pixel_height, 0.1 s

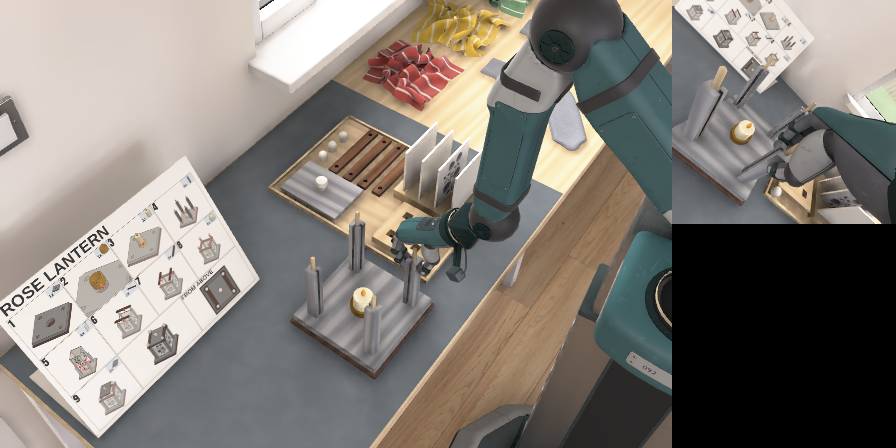R 131 1040 763, -1 100 4, -80 -3 59, 19, tips 16 29 124, 24 64 126, 7 63 125. Base. Camera 1197, -1 77 64, 100 1 0

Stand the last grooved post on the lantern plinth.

R413263156500500500498t500501500i500499500m500498499 B500500500
